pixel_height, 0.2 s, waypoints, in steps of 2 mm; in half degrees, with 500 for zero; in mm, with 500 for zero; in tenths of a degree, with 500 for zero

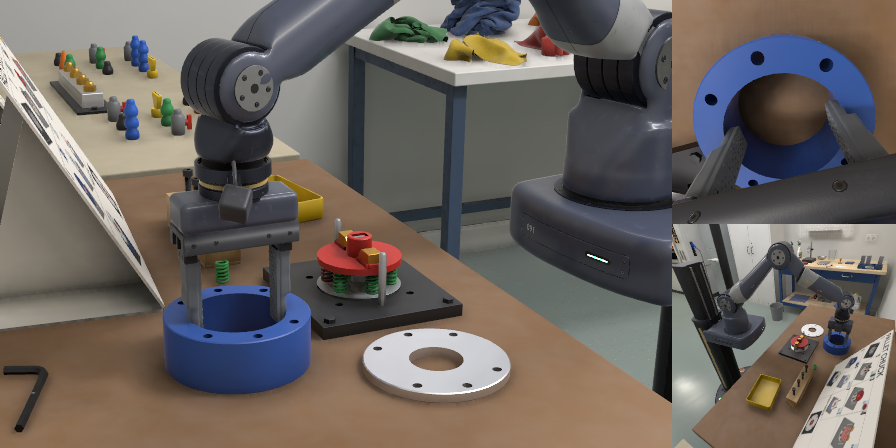R -92 419 954, 0 100 0, -92 0 -40, 72. Base. Camera 1329, 0 33 95, 100 0 0

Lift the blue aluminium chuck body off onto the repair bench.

R236313454500500500508 B500500500
